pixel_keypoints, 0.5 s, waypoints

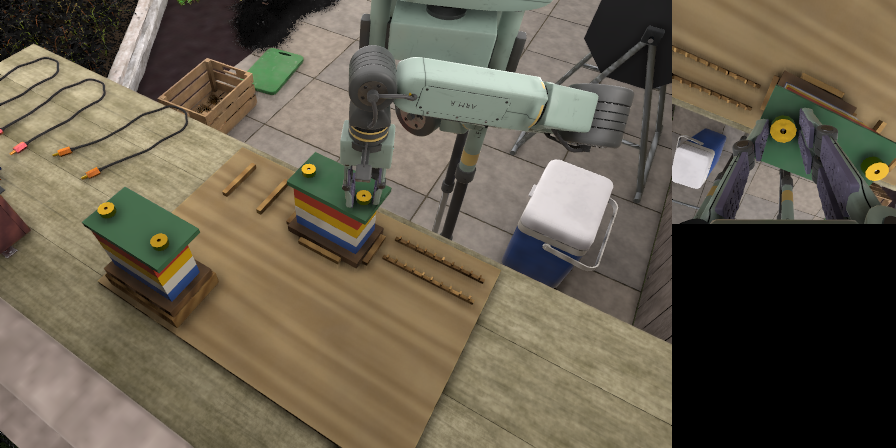R 51 -56 856, 0 61 79, -99 -11 8, 34. Base. Camera 824, 0 -61 -80

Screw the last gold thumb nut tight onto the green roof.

R530380499534439519519468481 B500500500
